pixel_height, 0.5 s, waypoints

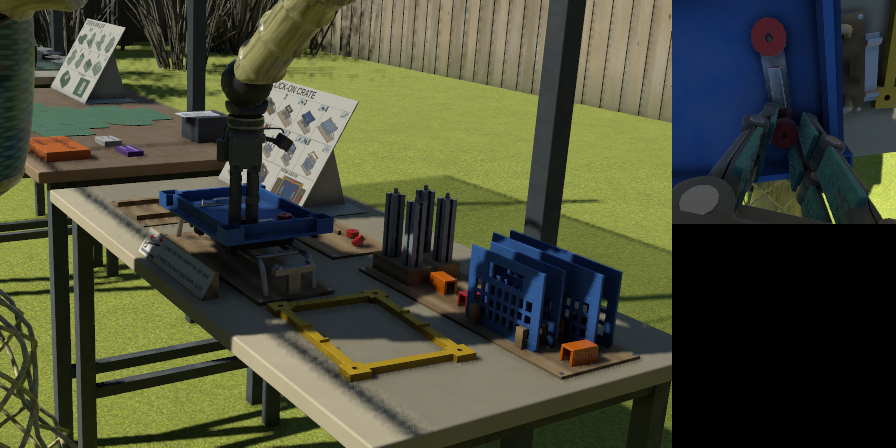R -142 434 1582, 0 100 0, 13 0 -99, 23. Base. Camera 562, 1 27 96, 100 -5 0

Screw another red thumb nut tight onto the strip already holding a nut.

R242211129500604500494 B500500500
